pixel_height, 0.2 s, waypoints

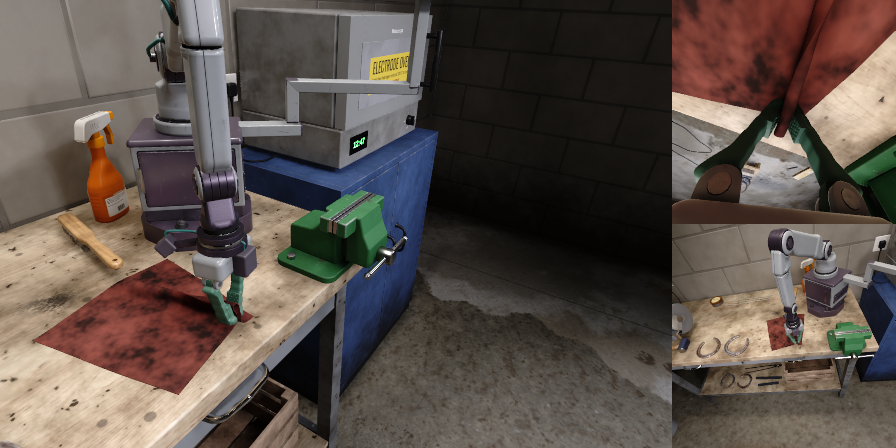R -147 429 496, 1 100 -1, 32 0 95, 2. Camera 447, 2 47 88, 100 -4 0

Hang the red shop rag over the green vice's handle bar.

R228298043500500500503
